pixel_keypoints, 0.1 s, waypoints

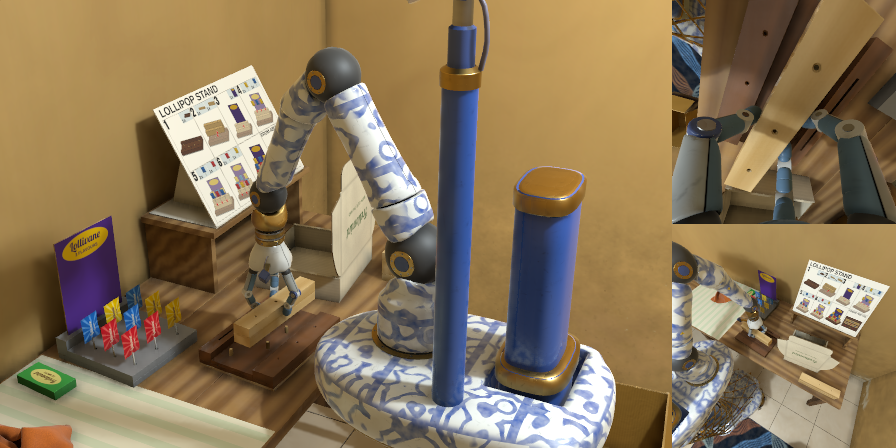R -134 168 1834, 0 90 43, -83 -24 50, 44, tips 0 -37 147, 21 14 145, -23 14 145. Base. Camera 1038, 0 -90 -43

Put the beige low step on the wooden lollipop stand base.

R436553498447633501429624496t500516496i498489497m500492499 B500500500
